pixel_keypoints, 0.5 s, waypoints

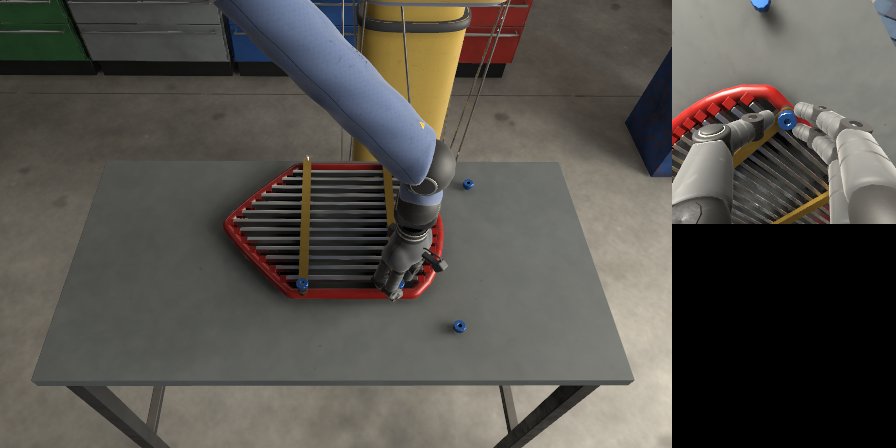R 137 120 1101, -1 59 81, -73 54 -41, 24, tips 0 -24 176, 15 22 178, -15 23 178. Base. Camera 1881, 1 -59 -81

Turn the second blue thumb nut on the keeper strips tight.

R569535500566571501559591499t500500500i500499500m500499500 B500500500
